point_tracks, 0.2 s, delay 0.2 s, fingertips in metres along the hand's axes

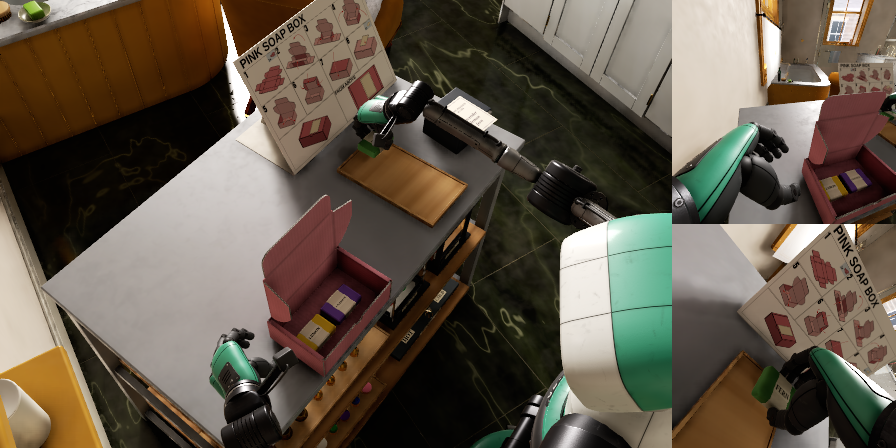R 89 -195 1481, 13 45 88, -80 -48 36, 45, tips 16 16 124, 21 76 126, 4 76 125, -13 72 121, -28 88 110. L -123 207 1059, 33 0 94, 80 53 -28, 47, tips 15 -16 125, 21 -78 125, 4 -78 126, -12 -78 122, -27 -80 109. Base. Camera 1904, -1 -59 -81
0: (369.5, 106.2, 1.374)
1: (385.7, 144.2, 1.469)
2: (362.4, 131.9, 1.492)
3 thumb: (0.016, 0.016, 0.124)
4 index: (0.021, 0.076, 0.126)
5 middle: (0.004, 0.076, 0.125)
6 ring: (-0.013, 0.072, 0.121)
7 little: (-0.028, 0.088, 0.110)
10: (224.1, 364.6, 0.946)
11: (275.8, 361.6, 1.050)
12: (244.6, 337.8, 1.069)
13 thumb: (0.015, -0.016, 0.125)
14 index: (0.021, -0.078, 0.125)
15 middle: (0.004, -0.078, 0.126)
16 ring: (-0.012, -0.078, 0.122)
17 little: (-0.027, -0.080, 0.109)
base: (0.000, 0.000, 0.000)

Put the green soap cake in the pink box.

0: (369.3, 105.0, 1.373)
1: (382.8, 141.7, 1.470)
2: (364.9, 132.3, 1.488)
3 thumb: (0.016, 0.032, 0.122)
4 index: (0.021, 0.065, 0.124)
5 middle: (0.004, 0.070, 0.124)
6 ring: (-0.012, 0.070, 0.121)
7 little: (-0.028, 0.089, 0.110)
10: (224.1, 364.6, 0.946)
11: (275.8, 361.6, 1.050)
12: (244.6, 337.9, 1.069)
15 middle: (0.004, -0.077, 0.125)
17 little: (-0.028, -0.079, 0.109)
